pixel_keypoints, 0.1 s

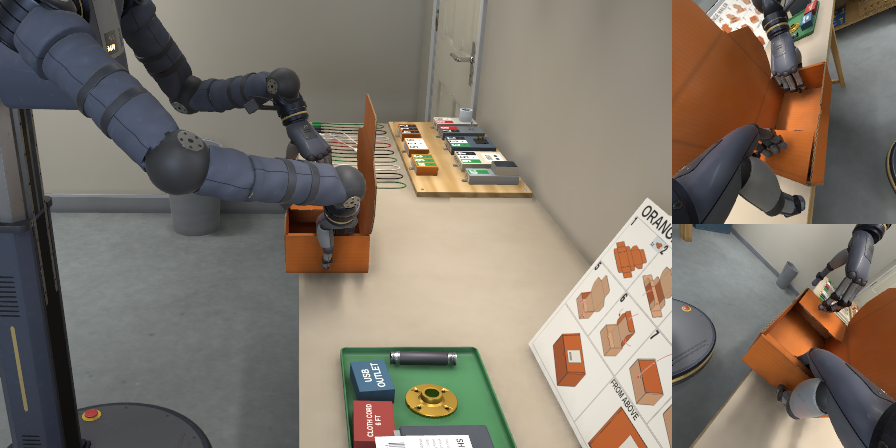R -16 80 1440, -1 93 37, -14 -37 92, 3, tips 18 51 119, 21 69 124, 4 68 123, -12 67 121, -28 70 110. L -72 -84 1630, -10 87 48, -68 -41 61, 71, tips 15 -3 125, 22 -90 126, 5 -89 125, -12 -91 122, -27 -91 108. Base. Camera 1505, 3 -92 -40

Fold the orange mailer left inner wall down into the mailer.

R491485504490575504490569500t503526483i499481494m500493499r500497499l500500500 L475367502459429506482456499t500499500i500500500m500497500r500500500l500499499 B500500500
